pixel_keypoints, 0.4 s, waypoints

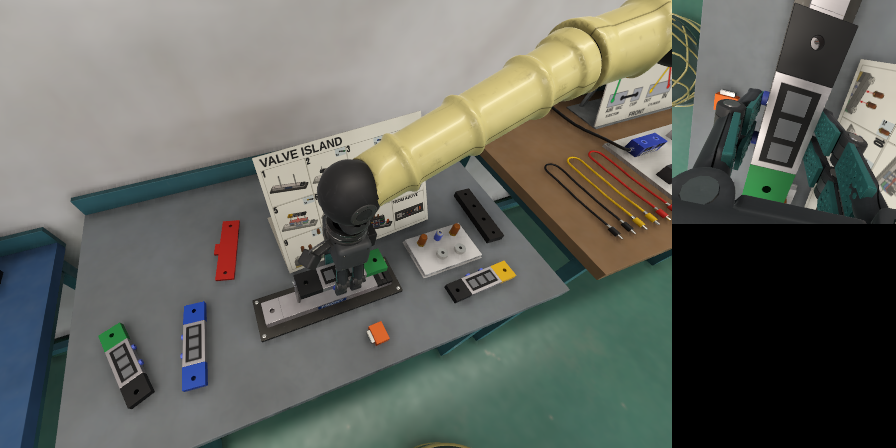R 12 92 587, -3 58 81, -35 -77 54, 51. Base. Camera 1544, 2 -58 -82

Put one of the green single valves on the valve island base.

R494507516498578519487540509 B500500500
